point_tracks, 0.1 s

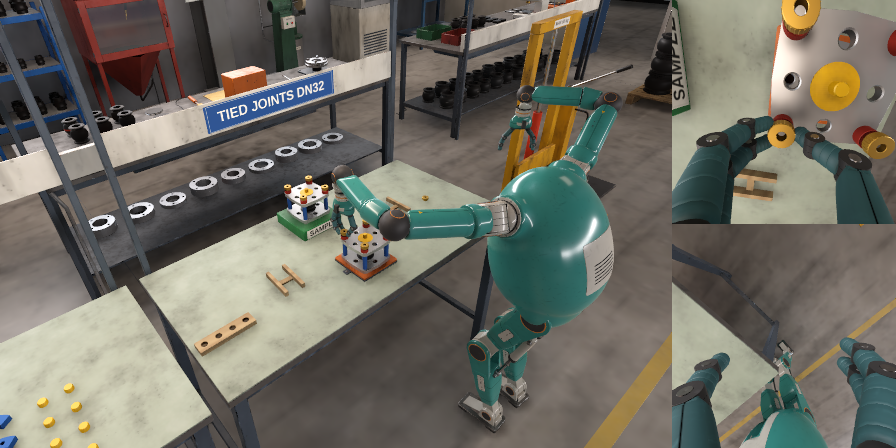R 793 -340 1984, 5 82 57, 100 -3 -6, 121, tips 0 -70 145, 12 68 146, -12 68 147. L 32 28 1659, 5 82 58, 71 38 -60, 20, tips 0 18 145, 12 -19 146, -12 -19 146. Base. Camera 1111, -5 -82 -57
0: (520.2, 119.7, 1.915)
1: (499.0, 146.2, 1.988)
2: (531.6, 145.1, 1.980)
3: (0.000, -0.070, 0.145)
4: (0.012, 0.068, 0.146)
5: (-0.012, 0.068, 0.147)
10: (342.6, 203.0, 1.590)
11: (347.7, 232.6, 1.648)
12: (339.9, 228.4, 1.671)
13: (0.000, 0.018, 0.145)
14: (0.012, -0.019, 0.146)
15: (-0.012, -0.019, 0.146)
base: (0.000, 0.000, 0.000)

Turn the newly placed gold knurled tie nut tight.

0: (520.2, 119.7, 1.916)
1: (499.0, 146.2, 1.988)
2: (531.6, 145.1, 1.980)
3: (0.000, -0.069, 0.145)
4: (0.012, 0.068, 0.147)
10: (342.6, 203.0, 1.590)
11: (346.4, 231.9, 1.651)
12: (341.2, 229.1, 1.667)
13: (0.000, 0.017, 0.144)
14: (0.012, -0.018, 0.146)
15: (-0.012, -0.018, 0.146)
